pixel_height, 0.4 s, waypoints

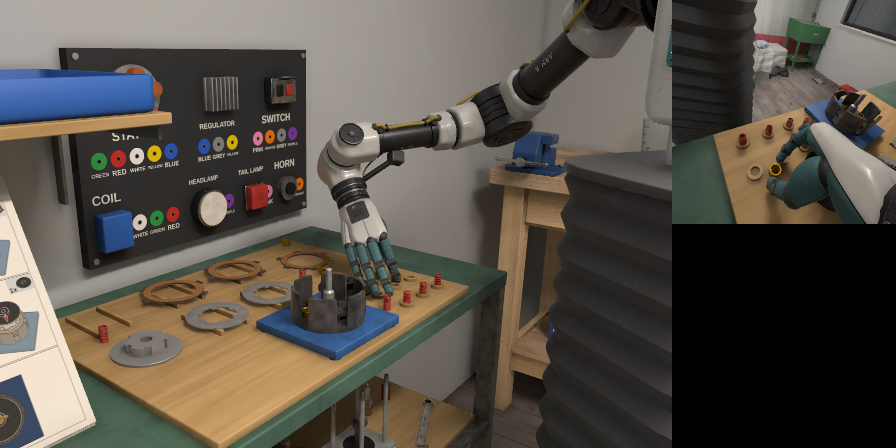R 99 375 1009, 39 92 1, 2 0 -100, 60, tips 20 27 124, 21 66 125, 4 139 114, -16 134 108, -35 118 91. Base. Camera 405, 0 27 96, 100 -1 0

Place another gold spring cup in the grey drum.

R390272030500500500494t500505500i501496500m500500500r500500500l500500500 B500500500
